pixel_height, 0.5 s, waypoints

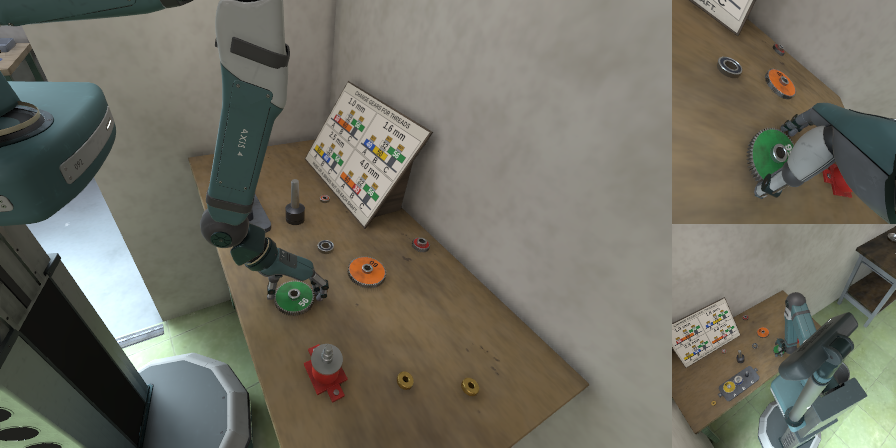R -44 551 423, 0 100 0, 99 0 10, 87, tips 15 -3 125, 24 98 127, 7 100 126. Base. Camera 571, 5 64 77, 100 -8 0

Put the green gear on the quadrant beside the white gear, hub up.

R294294013500500500505t500497500i500502498m500500500 B500500500
